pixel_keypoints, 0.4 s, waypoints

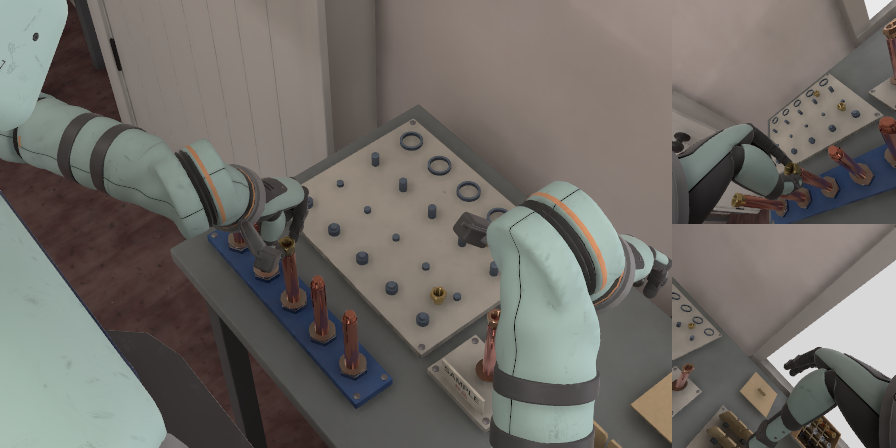R 221 73 867, 4 63 78, 80 -49 36, 81, tips 13 -10 103, 18 89 104, 3 90 105. L -54 19 1121, 4 62 78, -58 66 -49, 6, tips 13 -25 105, 13 -50 105, 5 -37 61. Base. Camera 998, -4 -63 -78

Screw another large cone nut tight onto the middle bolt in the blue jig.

R788492499t500500500 L441414500441526505459523495t500488496i502512496m500500496 B500500500
